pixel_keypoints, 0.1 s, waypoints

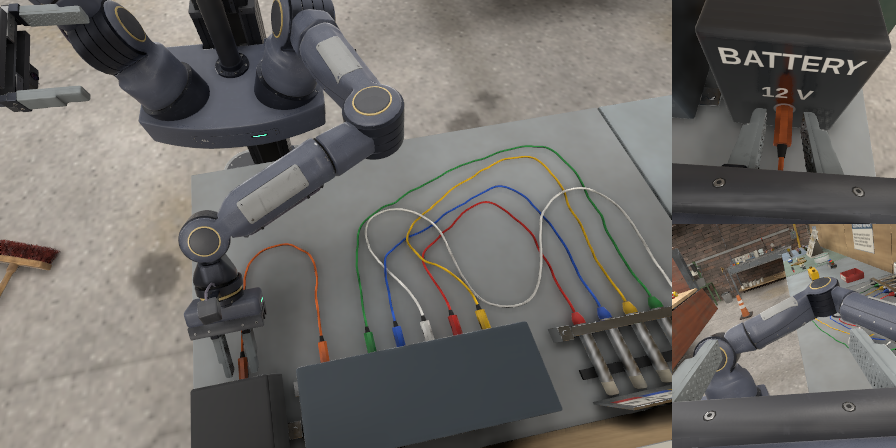R -346 -227 436, 98 -14 12, 16 97 -19, 110. L -155 231 535, 16 96 24, -98 18 -6, 30. Camera 1495, -2 -40 -91

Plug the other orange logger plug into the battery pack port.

R145256500241184500241310500 L385603486388708487419699487
